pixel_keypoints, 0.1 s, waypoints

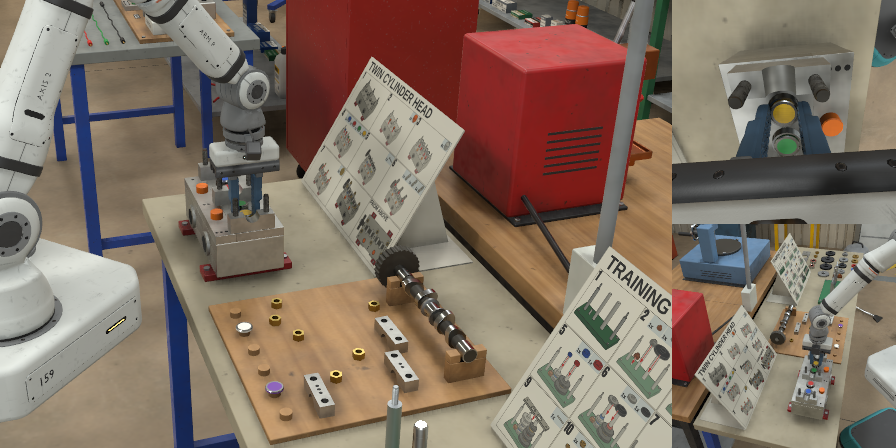R -157 -28 1716, -2 89 46, -94 14 -31, 25. Base. Camera 871, 2 -89 -46

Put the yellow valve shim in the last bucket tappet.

R408381500415474498404476503 B500500500
